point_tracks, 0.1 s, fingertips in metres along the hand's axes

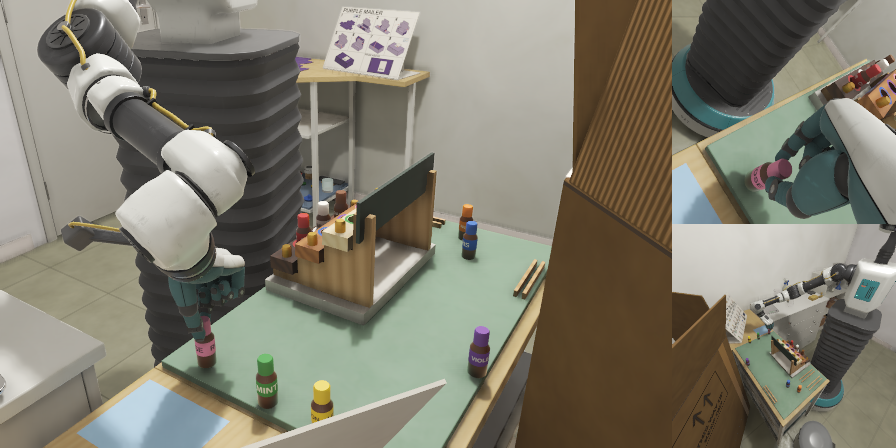R -170 127 726, 0 90 43, 8 -43 90, 5, tips 15 32 124, 16 61 125, 6 44 69, -10 41 62, -21 40 56. Base. Camera 513, 0 -90 -43
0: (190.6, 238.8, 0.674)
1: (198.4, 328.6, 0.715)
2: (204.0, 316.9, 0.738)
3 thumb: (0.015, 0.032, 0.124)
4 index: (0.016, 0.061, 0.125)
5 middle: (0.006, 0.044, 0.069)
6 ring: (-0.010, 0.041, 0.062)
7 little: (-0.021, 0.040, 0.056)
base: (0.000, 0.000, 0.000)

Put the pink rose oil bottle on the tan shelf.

0: (204.8, 206.9, 0.682)
1: (212.1, 296.4, 0.725)
2: (216.6, 287.9, 0.743)
3 thumb: (0.016, 0.043, 0.121)
4 index: (0.017, 0.050, 0.122)
5 middle: (0.006, 0.044, 0.068)
6 ring: (-0.010, 0.041, 0.060)
7 little: (-0.021, 0.040, 0.054)
